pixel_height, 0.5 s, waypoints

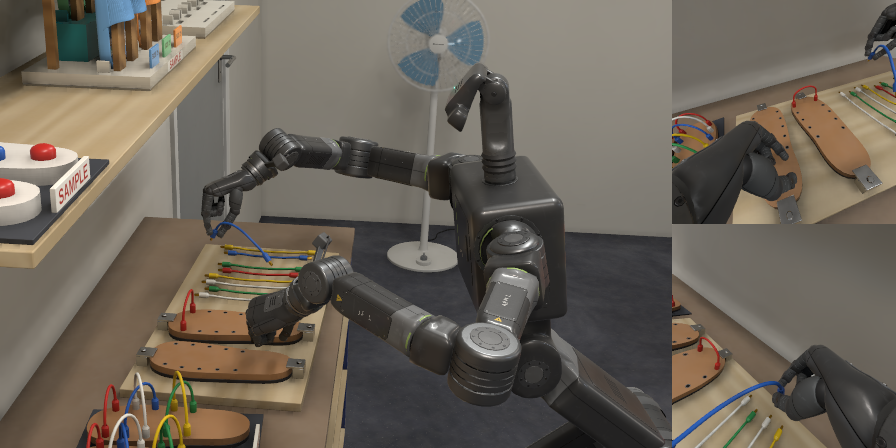R -231 761 1868, -19 93 -31, -94 -26 -22, 1, tips 16 35 124, 16 57 125, 6 45 64, -10 42 57, -22 41 52. L -89 824 1534, 5 88 47, 100 0 -10, 10, tips 15 -29 125, 15 -64 125, 7 -43 74, -10 -41 66, -22 -39 60. Base. Camera 911, 1 37 93, 100 -3 0

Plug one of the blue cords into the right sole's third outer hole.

R218263136462544473499t501507498i501494499m500500500r500500500l501499501 L272334087500500500499t500500500i500500500m500500500r500500500l500500500 B500500500
